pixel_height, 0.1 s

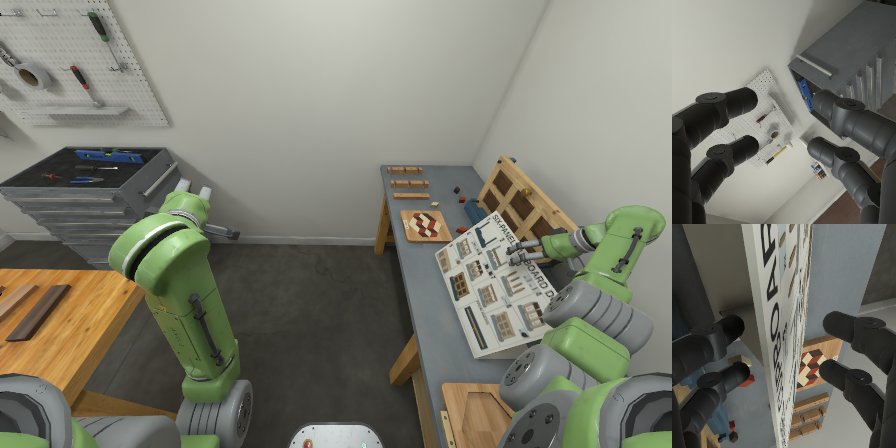R 577 595 434, -32 90 30, -94 -33 0, 50, tips 18 -33 146, 18 33 146, -18 33 146, -18 -33 146. L -306 317 373, -42 39 82, -39 74 -55, 34, tips 18 25 146, 18 -25 146, -18 -25 147, -18 25 147. Base. Head 0 45. Camera 837, 0 71 71, 100 0 0

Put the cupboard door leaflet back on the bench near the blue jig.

R523258251500500500501t500500500i500500500m500500500r500499500 L190204520t500500500i500500500m500500500r500500500 B500500500
